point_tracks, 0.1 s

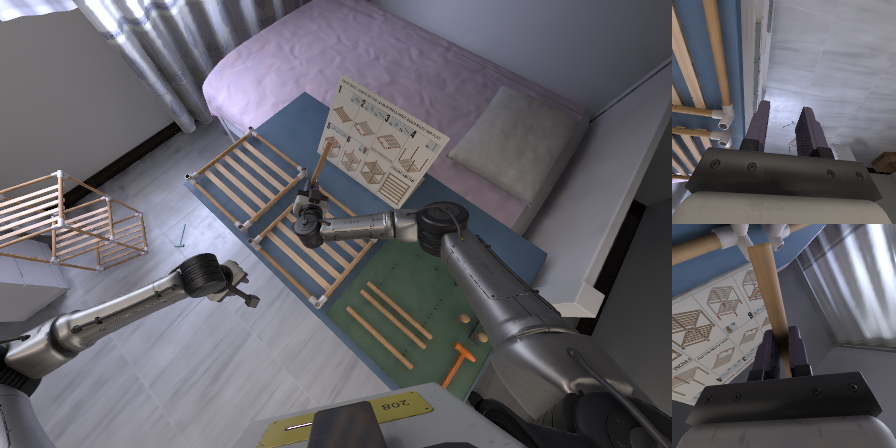R -79 -118 714, -5 -80 60, -92 -19 -33, 14. L -287 173 647, 0 36 93, -66 70 -27, 34. Base. Camera 784, 0 -36 -93
0: (309.7, 215.4, 0.642)
1: (315.4, 187.4, 0.719)
2: (305.1, 184.7, 0.708)
10: (214.8, 277.4, 0.535)
11: (228.3, 290.2, 0.640)
12: (243.0, 275.6, 0.654)
base: (0.000, 0.000, 0.000)

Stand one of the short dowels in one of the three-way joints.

0: (295.8, 207.4, 0.665)
1: (299.7, 175.4, 0.721)
2: (293.4, 175.2, 0.718)
10: (214.6, 277.4, 0.535)
11: (228.2, 290.3, 0.640)
12: (242.8, 275.7, 0.654)
